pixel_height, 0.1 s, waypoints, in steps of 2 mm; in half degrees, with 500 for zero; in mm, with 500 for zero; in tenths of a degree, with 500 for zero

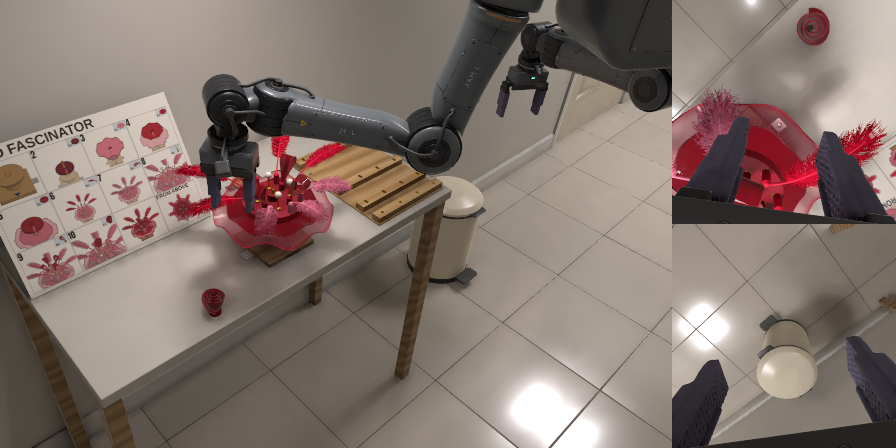R 544 775 1474, 0 100 0, -97 0 -23, 94. L -156 687 893, 0 100 0, -99 0 15, 54. Base. Camera 1703, 3 63 77, 100 -5 0

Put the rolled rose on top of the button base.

R517109463 L213245481500490500500 B500500500
